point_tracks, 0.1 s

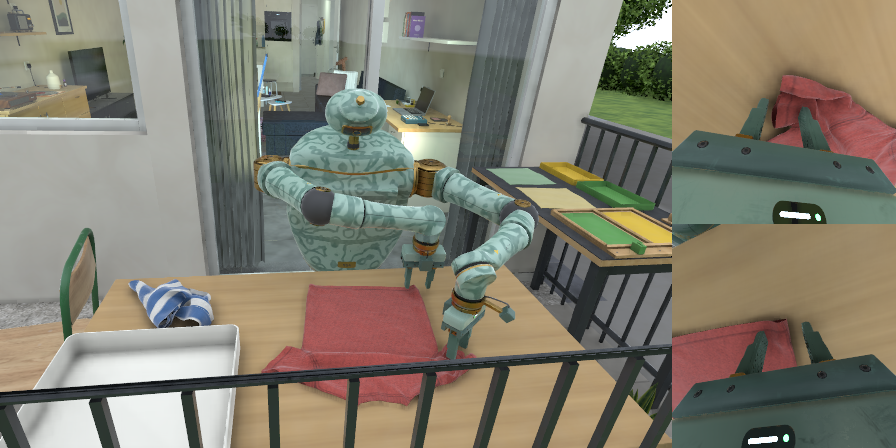R 232 169 1172, -5 85 52, 100 2 6, 49. L 280 286 950, -3 90 43, -70 29 -65, 44. Base. Camera 1461, 4 -90 -43
0: (423.3, 247.8, 1.109)
1: (404.6, 282.3, 1.170)
2: (428.6, 282.5, 1.174)
10: (465.4, 304.5, 0.898)
11: (449.5, 353.8, 0.929)
12: (463.4, 340.3, 0.971)
base: (0.000, 0.000, 0.000)

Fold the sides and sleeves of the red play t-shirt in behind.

0: (422.6, 249.7, 1.113)
1: (404.4, 284.3, 1.173)
2: (428.2, 284.3, 1.177)
10: (467.5, 306.6, 0.895)
11: (451.2, 355.7, 0.927)
12: (465.7, 342.4, 0.968)
